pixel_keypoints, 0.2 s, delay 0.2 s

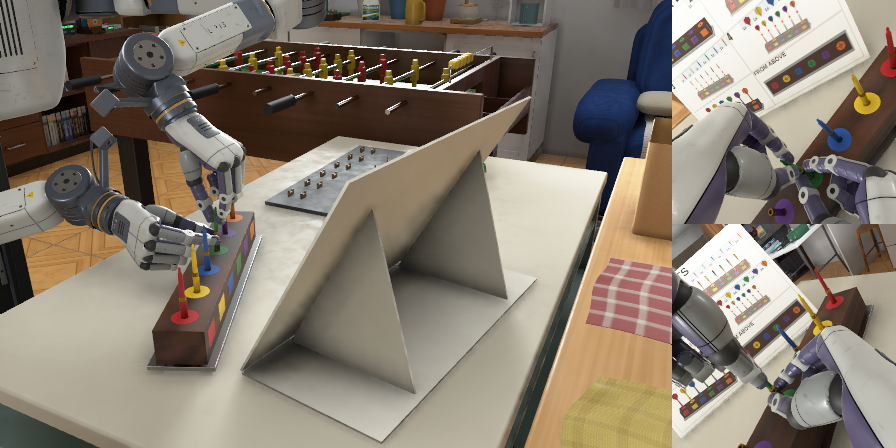R -178 20 904, 95 18 27, 18 39 -90, 0, tips 15 36 124, 16 54 125, 6 45 65, -10 42 57, -22 41 52. L -169 -14 893, 2 92 40, -91 -14 39, 0, tips 15 -40 124, 17 -56 125, 6 -43 69, -9 -41 61, -21 -40 55. Base. Camera 448, 0 -92 -40

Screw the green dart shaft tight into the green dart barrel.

R288495501374514503375524498t501507498i501494498m500499500r500499500l501499501 L370360501378481506380488495t501490497i501510497m500500497r499500497l500500498 B500500500
